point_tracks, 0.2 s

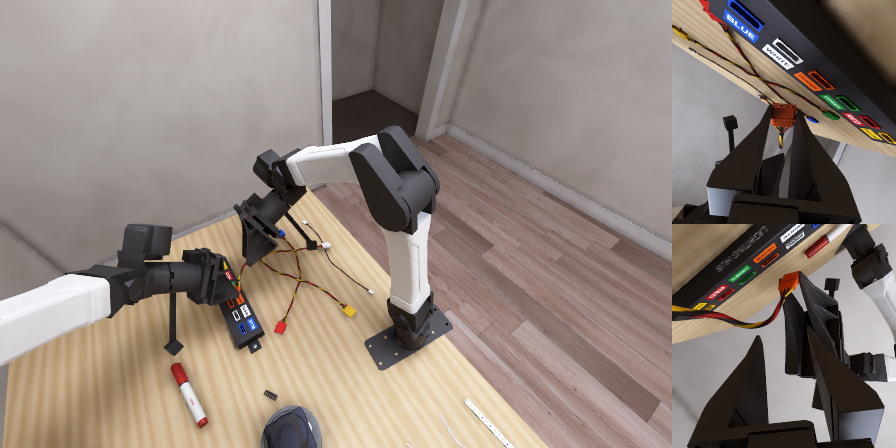R -192 74 649, -69 72 -9, 45 33 -83, 42. L -229 152 640, 62 9 78, -76 -18 62, 23. Camera 1444, 0 -67 -74
0: (286.7, 217.7, 0.660)
1: (245.8, 250.7, 0.675)
2: (251.6, 262.5, 0.623)
10: (172.8, 298.9, 0.546)
11: (225.2, 289.4, 0.653)
12: (235.8, 295.7, 0.627)

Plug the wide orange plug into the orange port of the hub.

0: (279.5, 224.8, 0.659)
1: (238.7, 259.9, 0.666)
2: (246.3, 271.7, 0.617)
10: (160.1, 308.1, 0.538)
11: (219.1, 293.0, 0.637)
12: (226.2, 299.2, 0.616)
